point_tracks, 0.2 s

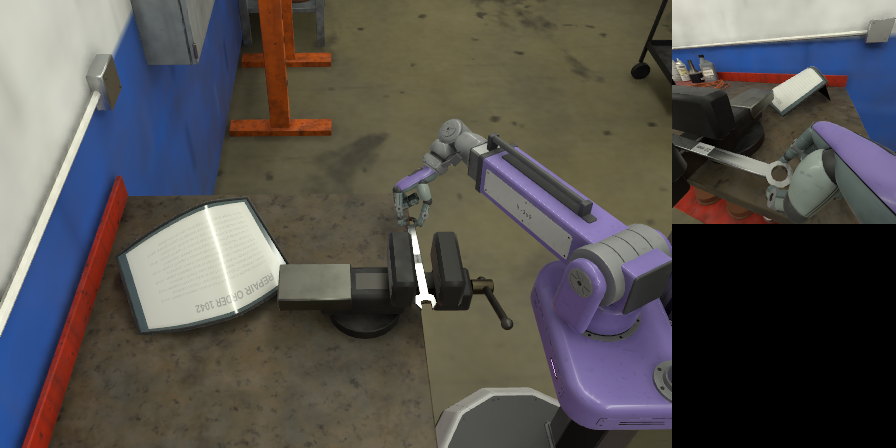R 176 -7 1478, 1 99 13, -100 1 0, 12, tips 16 24 122, 17 69 123, 7 33 70, -8 29 64, -17 31 57. Camera 1165, -1 -68 -73
0: (408.9, 169.8, 1.463)
1: (415.1, 219.9, 1.478)
2: (401.9, 220.0, 1.478)
3: (0.016, 0.024, 0.122)
4: (0.017, 0.069, 0.123)
5: (0.007, 0.033, 0.070)
6: (-0.008, 0.029, 0.064)
7: (-0.017, 0.031, 0.057)

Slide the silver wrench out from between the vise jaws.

0: (406.1, 170.6, 1.474)
1: (409.2, 219.2, 1.504)
2: (401.0, 219.3, 1.503)
3: (0.017, 0.046, 0.114)
4: (0.019, 0.045, 0.117)
5: (0.007, 0.032, 0.071)
6: (-0.008, 0.029, 0.063)
7: (-0.016, 0.031, 0.058)
